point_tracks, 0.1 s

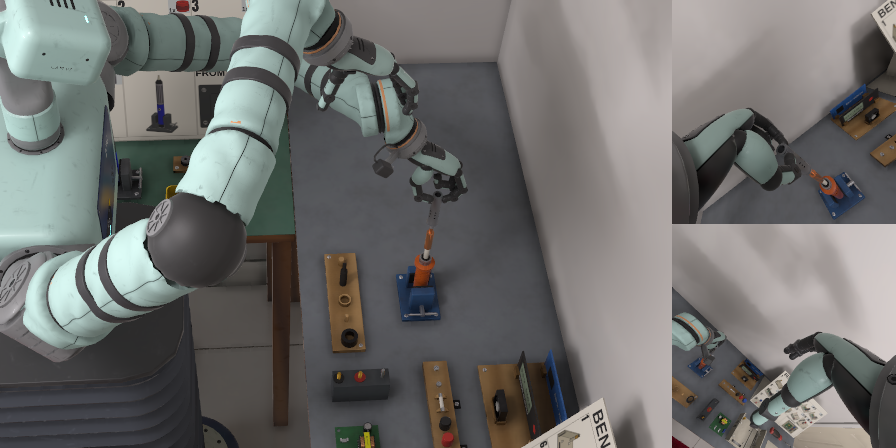R 34 -144 1268, -5 60 80, 100 -4 8, 81, tips 13 -10 103, 18 89 104, 3 90 105. L 159 -34 1649, 1 74 67, -100 5 -5, 5, tips 15 -25 91, 15 -49 92, 6 -37 55. Base. Camera 1561, 4 -60 -80
0: (371.4, 26.2, 1.172)
1: (321.8, 102.9, 1.264)
2: (405.8, 100.8, 1.272)
3: (0.013, -0.010, 0.103)
4: (0.018, 0.089, 0.104)
5: (0.003, 0.090, 0.105)
10: (442.3, 139.4, 1.568)
11: (429.6, 201.4, 1.648)
12: (445.8, 200.5, 1.649)
13: (0.015, -0.025, 0.091)
14: (0.015, -0.049, 0.092)
15: (0.006, -0.037, 0.055)
base: (0.000, 0.000, 0.000)

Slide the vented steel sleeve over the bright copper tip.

0: (371.5, 26.4, 1.172)
1: (322.0, 103.1, 1.264)
2: (406.0, 101.0, 1.272)
10: (441.2, 144.9, 1.578)
11: (430.2, 206.4, 1.658)
12: (442.9, 205.7, 1.659)
13: (0.015, -0.027, 0.089)
14: (0.016, -0.044, 0.090)
